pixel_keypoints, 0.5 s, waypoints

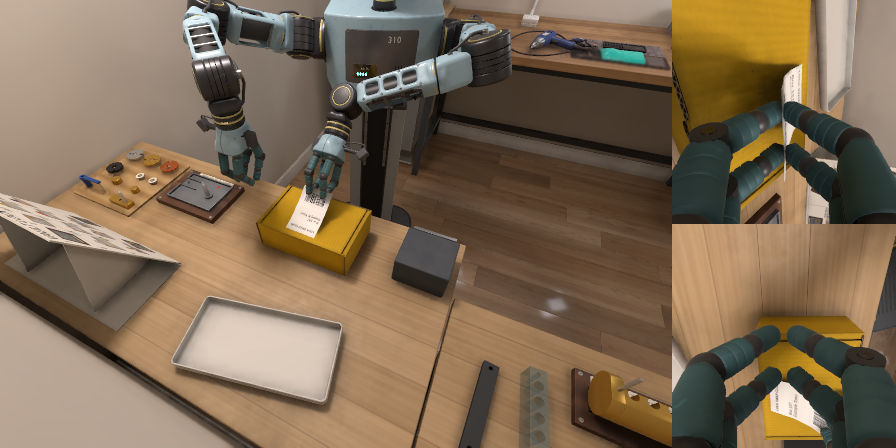R -204 -110 726, 3 67 74, 44 -68 59, 4, tips 19 -10 131, 19 10 131, -19 10 131, -19 -10 131. L -44 -78 761, -31 95 5, -34 -6 -94, 0, tips 19 5 131, 19 -6 131, -19 -5 130, -19 7 130. Base. Camera 647, -3 -67 -74

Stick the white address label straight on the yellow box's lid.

R440413516445481511453468516t500501499i500500500m500500500r500500500 L499392539482460539486462539t500491496i500512495m500510495r500490495 B500500500
